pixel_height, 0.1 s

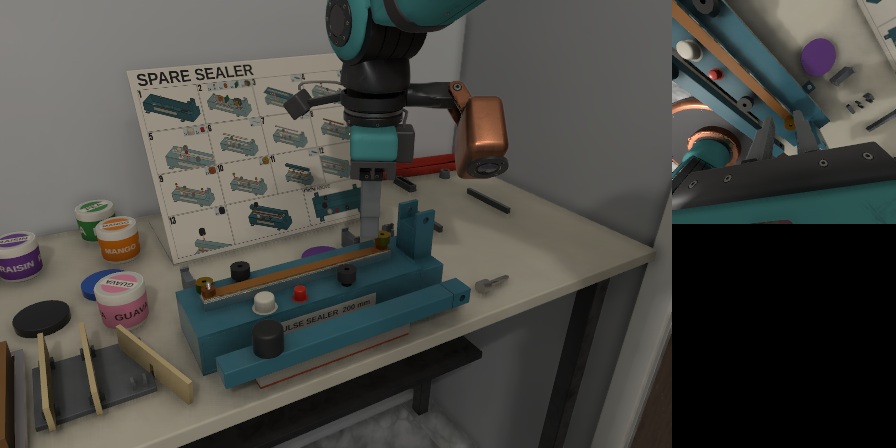R 40 275 559, 0 100 0, 3 0 100, 27. Camera 379, 0 45 89, 100 0 0

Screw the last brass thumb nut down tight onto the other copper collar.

R331225105500442500500
